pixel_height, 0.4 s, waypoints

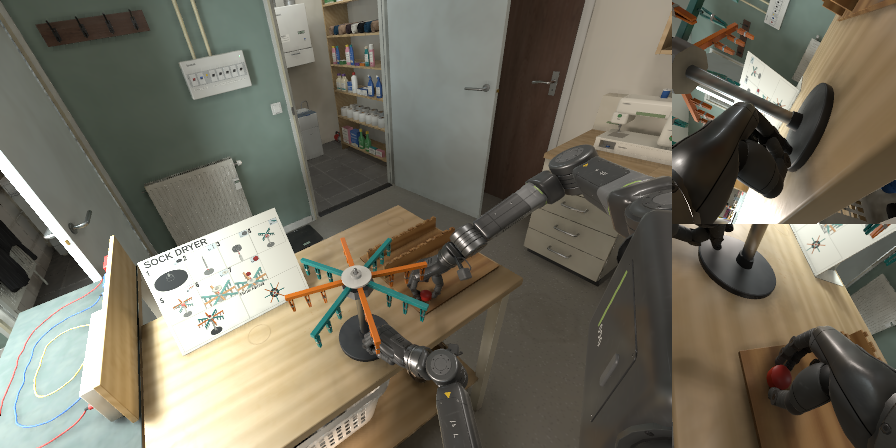R 166 733 646, 0 100 -1, -98 0 21, 30, tips 15 23 125, 24 68 125, 6 68 125, -10 40 66, -21 39 59. L -16 738 479, -65 74 19, 37 52 -77, 0, tips 21 -44 80, 17 -51 125, 6 -43 75, -10 -40 66, -22 -38 60. Base. Camera 758, -8 56 82, 99 15 0

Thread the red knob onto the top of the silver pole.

R424293026500500500480t503532488i498483494m499484494r500500497l501501497 L370352012500500498500t499501500i501504498m500500501r500500500l500500500 B500500500
